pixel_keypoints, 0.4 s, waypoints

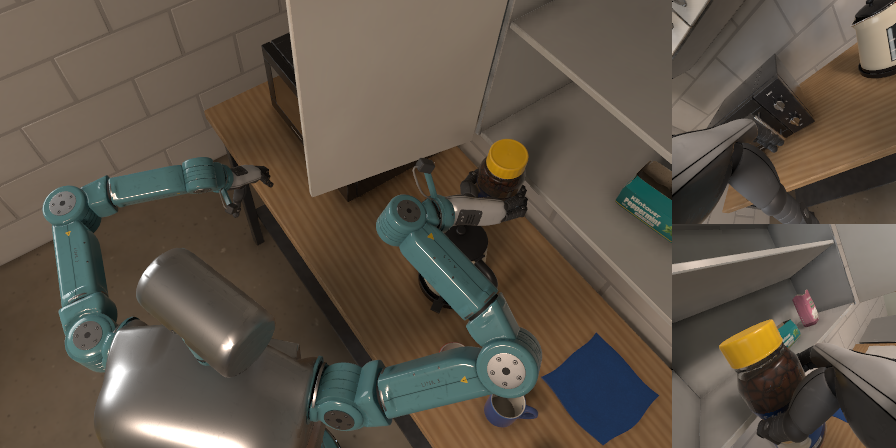R 293 -73 1070, 49 -52 70, 86 43 -28, 64, tips 16 7 124, 21 85 126, 4 87 125. L -208 -65 1478, 4 52 85, -64 67 -38, 96, tips 15 12 123, 21 -106 124, 4 -106 125. Camera 2346, -3 -52 -86

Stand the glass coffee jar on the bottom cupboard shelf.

R661439477672381474706410474t504533494i500478498m500488498 L408417500t500500500i500501500m500500500
